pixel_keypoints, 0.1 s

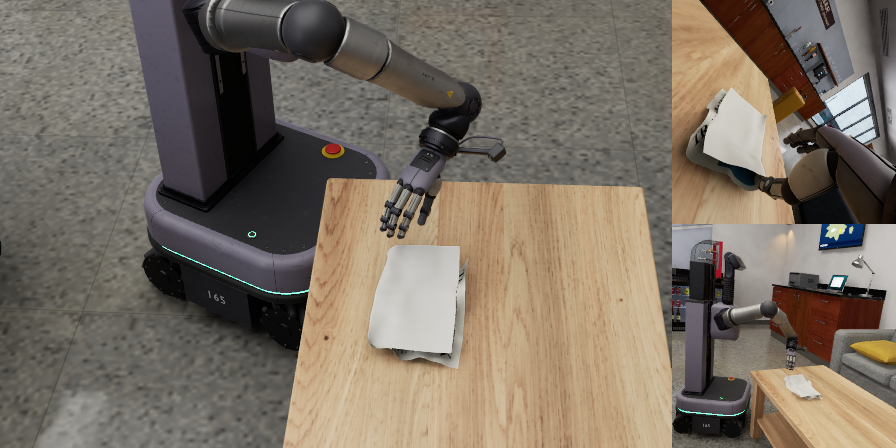R 123 -2 1765, -17 88 45, -54 30 -79, 62, tips 15 17 105, 18 87 104, 3 95 105, -11 94 101. Camera 1699, -5 -74 -67

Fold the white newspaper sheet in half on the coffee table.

R599396507595493503562505504t500499500i500500500m500500500r500500500
